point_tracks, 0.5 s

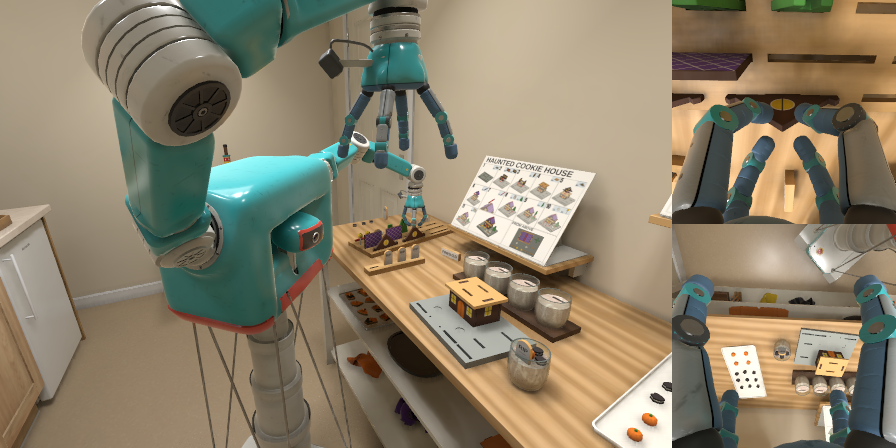R 78 -99 467, 5 94 33, 35 -33 88, 126, tips 0 -73 123, 72 0 123, 0 72 123, -72 0 123. L 333 -3 1483, 6 94 33, 23 -33 91, 28, tips 0 21 123, 21 0 123, 0 -21 123, -21 0 123. Base. Camera 598, -5 -94 -33
0: (394.0, 49.7, 0.427)
1: (380.1, 158.1, 0.403)
2: (403.2, 142.2, 0.531)
3: (0.000, -0.073, 0.123)
4: (0.072, 0.000, 0.123)
5: (0.000, 0.072, 0.123)
6: (-0.072, 0.000, 0.123)
10: (413.7, 195.0, 1.443)
11: (413.4, 220.5, 1.505)
12: (413.1, 224.3, 1.461)
13: (0.000, 0.021, 0.123)
14: (0.021, 0.000, 0.123)
15: (0.000, -0.021, 0.123)
16: (-0.021, 0.000, 0.123)
base: (0.000, 0.000, 0.000)

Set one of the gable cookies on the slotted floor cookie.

0: (394.2, 49.7, 0.427)
1: (380.1, 158.1, 0.403)
2: (403.2, 142.2, 0.531)
10: (414.0, 197.9, 1.444)
11: (413.5, 223.2, 1.506)
12: (413.1, 227.1, 1.462)
13: (0.000, 0.021, 0.124)
14: (0.020, 0.000, 0.123)
16: (-0.021, 0.000, 0.124)
